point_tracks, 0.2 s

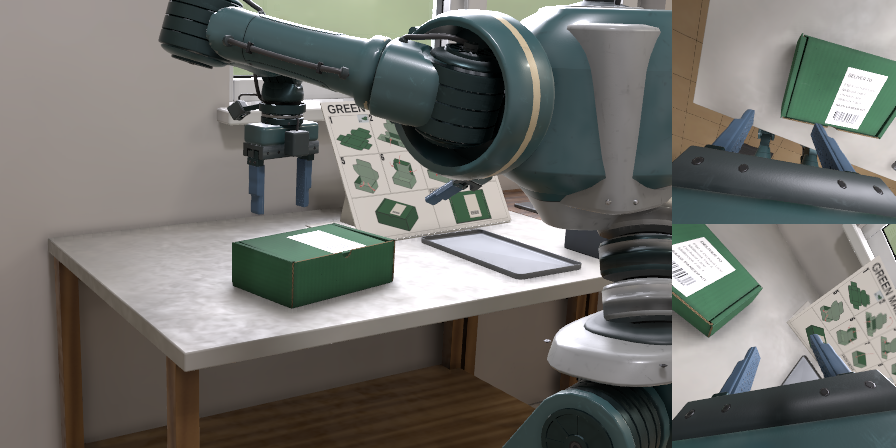R 168 -78 1600, -59 41 70, 2 -85 52, 70. L -85 -33 1408, -4 97 24, 72 -14 68, 79. Base. Camera 465, 3 -97 -23
0: (480.4, 145.7, 1.516)
1: (432.9, 199.9, 1.577)
2: (431.3, 157.0, 1.624)
10: (281.1, 122.6, 1.380)
11: (303.4, 197.1, 1.442)
12: (254.1, 205.1, 1.375)
base: (0.000, 0.000, 0.000)

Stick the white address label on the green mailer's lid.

0: (480.3, 145.5, 1.516)
1: (432.8, 199.6, 1.577)
2: (431.3, 156.7, 1.623)
10: (258.6, 116.6, 1.344)
11: (285.4, 193.1, 1.410)
12: (227.4, 201.8, 1.335)
